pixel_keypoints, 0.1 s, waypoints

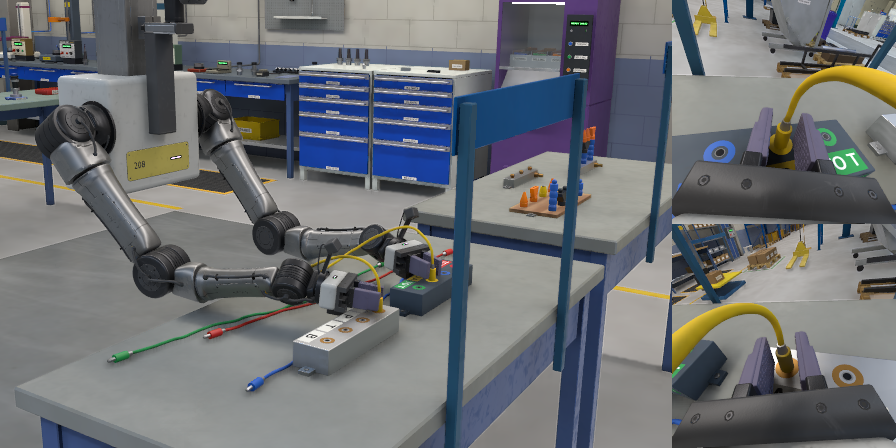R 78 148 1671, 96 17 -22, -26 24 -94, 26. L 211 98 1867, 63 30 -72, -77 15 -61, 26. Base. Camera 1460, 1 -97 -25

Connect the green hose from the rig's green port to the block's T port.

R478590502537602502532613502 L556537502584566502599560502 B500500500
